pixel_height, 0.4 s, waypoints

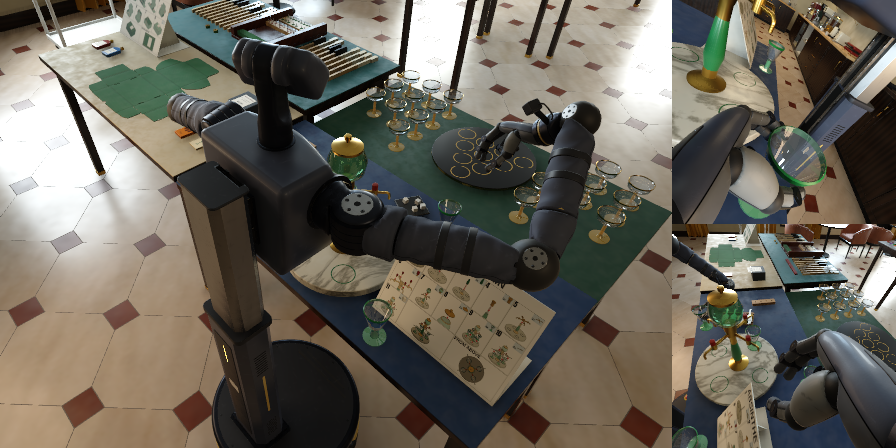R 355 672 902, -49 87 -9, -18 0 98, 28, tips 15 25 124, 24 69 126, 7 68 125, -10 40 66, -21 39 60. L -253 1052 1200, -48 42 -77, -85 0 53, 55, tips 14 -12 124, 24 -83 125, 6 -80 125, -10 -42 56, -22 -42 51. Base. Camera 1193, 1 70 72, 100 -2 0

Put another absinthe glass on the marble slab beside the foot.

R485160521500500500501t500500500i501500500r500500500l500500500 L261196145500489500485t503489500i499507500m500504499r500500500l501501501 B500500500
